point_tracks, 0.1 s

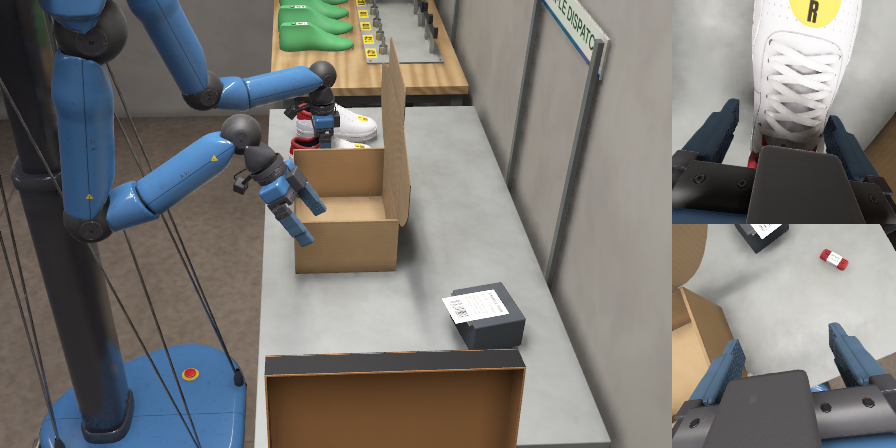R -47 -1 1526, 57 73 38, -21 57 -79, 94. L -38 -197 2129, -1 81 58, 16 58 -80, 94. Base. Camera 1137, 1 -81 -59
0: (273.7, 175.8, 1.481)
1: (317.4, 206.0, 1.571)
2: (303.6, 239.6, 1.481)
10: (321.0, 110.9, 2.059)
11: (324.2, 161.3, 2.083)
12: (318.2, 140.1, 2.175)
base: (0.000, 0.000, 0.000)

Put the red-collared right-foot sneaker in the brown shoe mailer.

10: (320.8, 110.9, 2.059)
11: (322.8, 157.5, 2.099)
12: (319.0, 143.7, 2.159)
